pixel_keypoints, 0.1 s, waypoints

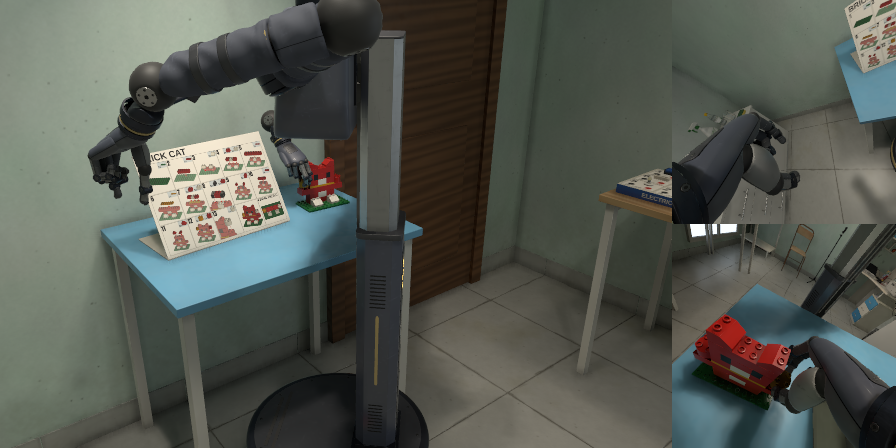R -109 -144 1969, 18 86 48, 54 33 -78, 23, tips 16 28 124, 25 65 125, 6 67 124, -10 43 56, -22 42 51. L -358 -52 1029, 1 92 39, 88 18 -45, 31, tips 15 -15 124, 15 -78 125, 6 -43 74, -10 -40 66, -21 -40 59. Base. Camera 722, -1 -92 -39

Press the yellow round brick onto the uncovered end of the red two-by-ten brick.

R459386502464433499469437504t504535485i497482494m499483493r500500501l500500500 L285353498304457500285450498t500500500i500500500m500500500r500500500l500500500 B500500500
